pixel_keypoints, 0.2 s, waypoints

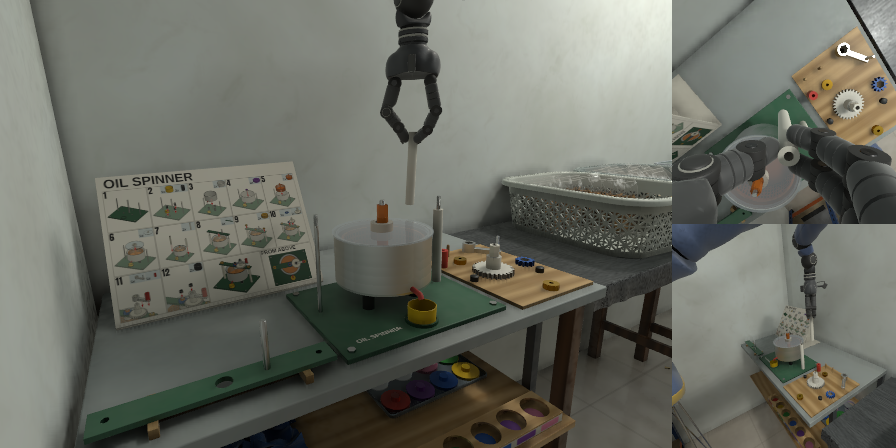R 164 -196 838, 3 97 26, 97 3 -23, 5, tips 0 -15 176, 15 12 178, -15 15 178. Base. Camera 353, -4 -97 -25

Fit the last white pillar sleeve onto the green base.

R531226356527329361537329362t500513494i500491496m500488496 B500500500
